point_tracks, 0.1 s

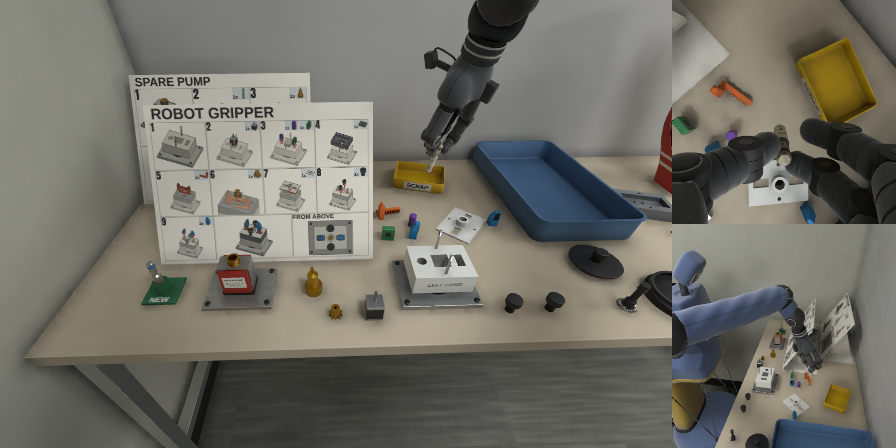R 207 -164 638, -10 55 83, 70 -55 45, 9, tips 0 -14 177, 15 22 178, -15 12 178. Camera 460, 0 -77 -64
0: (461.9, 88.7, 0.539)
1: (432.6, 145.3, 0.631)
2: (440.3, 139.2, 0.644)
3: (0.000, -0.014, 0.177)
4: (0.015, 0.022, 0.178)
5: (-0.015, 0.012, 0.178)

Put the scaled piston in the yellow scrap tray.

0: (458.2, 89.7, 0.580)
1: (431.6, 139.1, 0.680)
2: (437.1, 135.0, 0.688)
3: (0.000, -0.010, 0.175)
4: (0.015, 0.023, 0.177)
5: (-0.015, 0.005, 0.176)
